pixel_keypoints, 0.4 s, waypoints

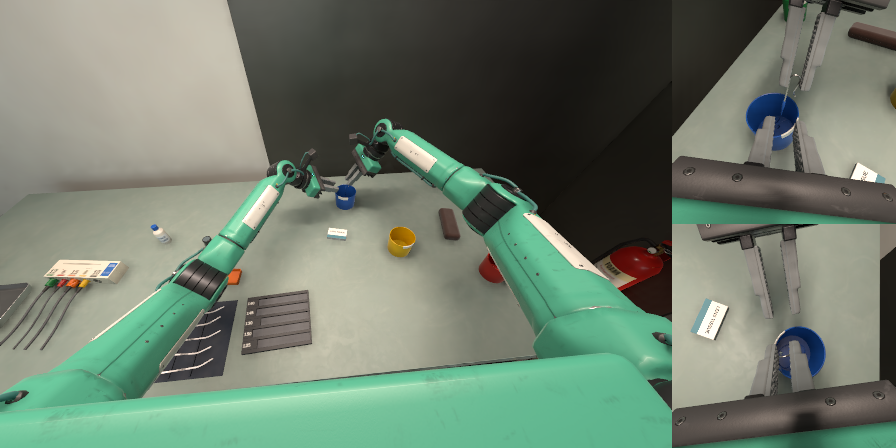R 50 -160 814, -53 56 63, -33 -83 45, 13. L -10 -138 819, 75 7 66, 34 81 -47, 21. Base. Camera 1515, 0 -66 -75

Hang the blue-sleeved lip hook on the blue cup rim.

R527404493510442510509435506 L454421351482458386474430409 B500500500
